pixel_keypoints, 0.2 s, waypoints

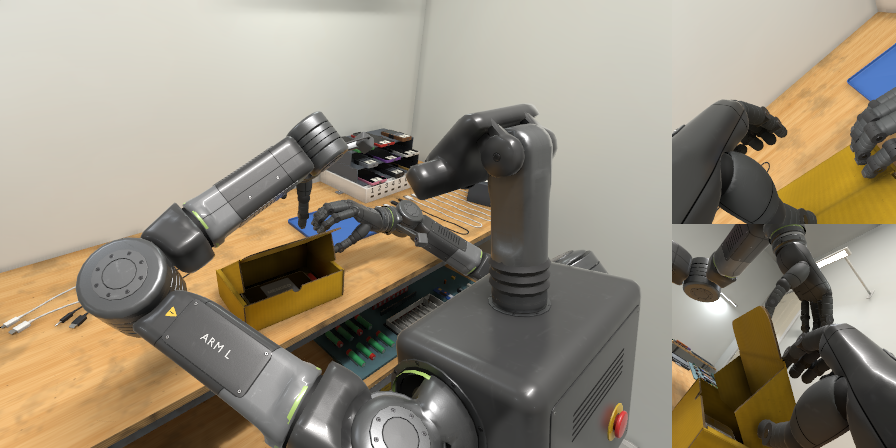R -18 33 869, -80 56 -19, -33 -68 -65, 53, tips 15 13 124, 21 81 125, 4 81 125, -12 82 122, -28 83 109. L -87 -33 784, -10 76 64, 50 59 -63, 80, tips 15 1 125, 21 -94 126, 4 -94 126, -13 -95 122, -27 -92 108. Base. Camera 1384, 3 -88 -47

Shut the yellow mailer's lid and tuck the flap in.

R540469508502534510490497506t500499500i501499500m500502500l500501500 L467407521476510513451468511t500500500i500500500m500500500r500500500l499496498 B500500500
